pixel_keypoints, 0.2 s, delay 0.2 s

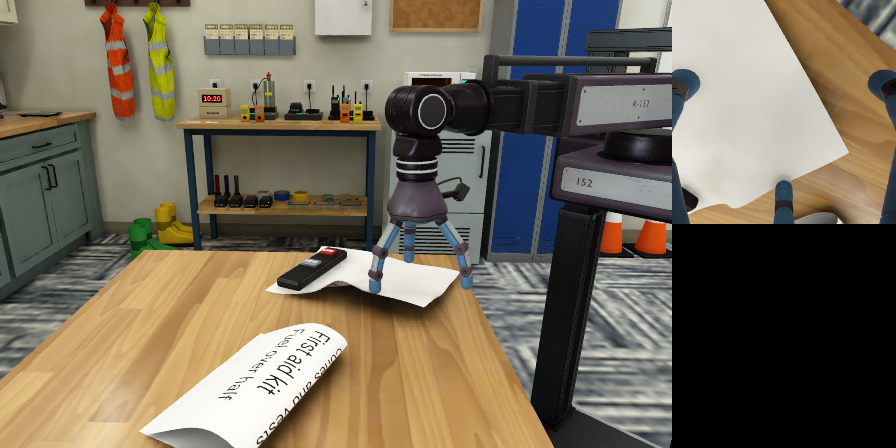R 125 76 769, 4 96 28, 1 28 -96, 138, tips 0 -77 147, 67 39 147, -67 39 147. Camera 1260, 1 -95 -31

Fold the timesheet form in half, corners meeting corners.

R578492514570572515587637512i501500500m500500500
